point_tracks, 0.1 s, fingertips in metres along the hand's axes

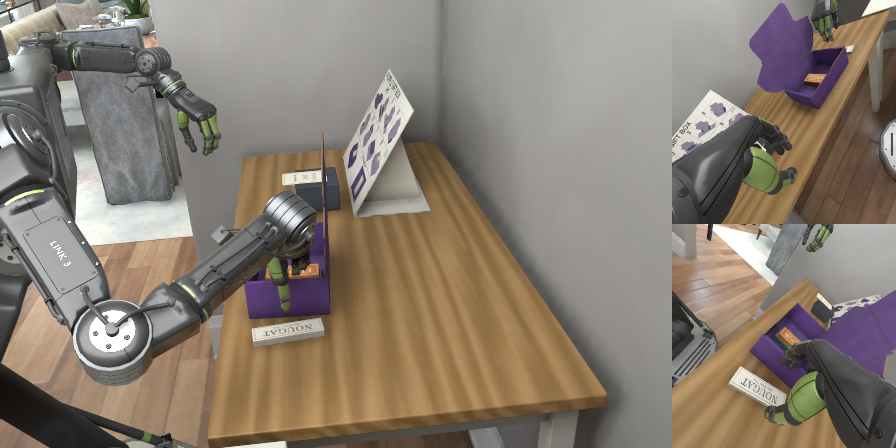R -93 116 1108, 5 88 48, -19 -46 87, 66, tips 15 6 125, 24 87 125, 6 88 125, -10 40 66, -21 39 59. L -320 -180 1494, 8 89 45, -90 -14 42, 26, tips 15 -27 124, 23 -67 125, 7 -68 126, -10 -40 66, -21 -38 59. Base. Camera 701, -6 -89 -45
0: (275.6, 229.5, 1.050)
1: (284.6, 303.4, 1.070)
2: (279.1, 276.1, 1.145)
3 thumb: (0.015, 0.006, 0.125)
4 index: (0.024, 0.087, 0.125)
5 middle: (0.006, 0.088, 0.125)
6 ring: (-0.010, 0.040, 0.066)
7 little: (-0.021, 0.039, 0.059)
10: (190.4, 97.1, 1.440)
11: (191.7, 146.0, 1.504)
12: (207.4, 147.7, 1.484)
13 thumb: (0.015, -0.027, 0.124)
14 index: (0.023, -0.067, 0.125)
15 middle: (0.007, -0.068, 0.126)
16 ring: (-0.010, -0.040, 0.066)
17 little: (-0.021, -0.038, 0.059)
base: (0.000, 0.000, 0.000)

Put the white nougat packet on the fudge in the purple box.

0: (275.9, 236.0, 1.055)
1: (285.0, 309.5, 1.075)
2: (279.4, 282.0, 1.150)
4 index: (0.024, 0.087, 0.126)
10: (190.4, 97.1, 1.440)
11: (191.8, 146.0, 1.504)
12: (207.3, 147.7, 1.485)
13 thumb: (0.014, -0.027, 0.124)
16 ring: (-0.010, -0.041, 0.065)
